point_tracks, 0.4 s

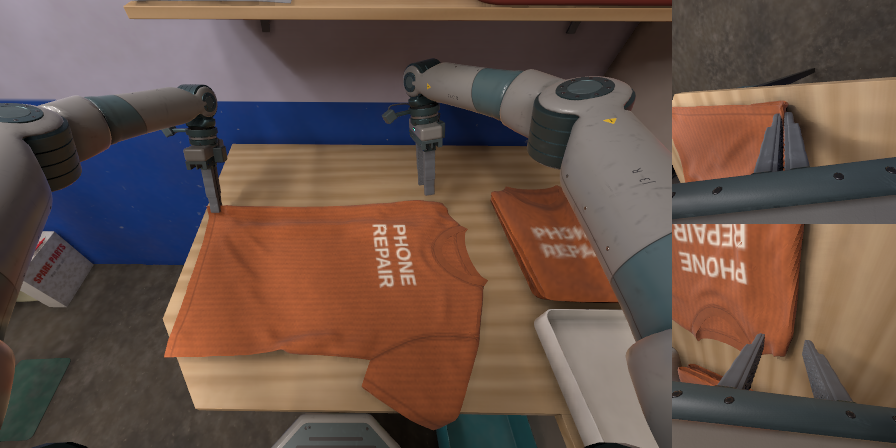R 239 -103 782, 18 85 50, 0 -51 86, 56. L -317 -45 782, 0 90 44, 0 -44 90, 4. Base. Head 0 50. Camera 1406, 0 -64 -77
0: (423.8, 139.4, 0.722)
1: (428.9, 190.1, 0.749)
2: (421.3, 178.7, 0.815)
10: (206.9, 161.1, 0.728)
11: (217.0, 204.2, 0.792)
12: (213.8, 207.6, 0.771)
base: (0.000, 0.000, 0.000)
head: (0.000, 0.873)

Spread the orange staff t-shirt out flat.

0: (445.4, 141.4, 0.684)
1: (442.9, 192.7, 0.737)
2: (435.2, 175.6, 0.793)
10: (206.9, 161.1, 0.729)
11: (216.8, 204.3, 0.791)
12: (213.9, 207.5, 0.772)
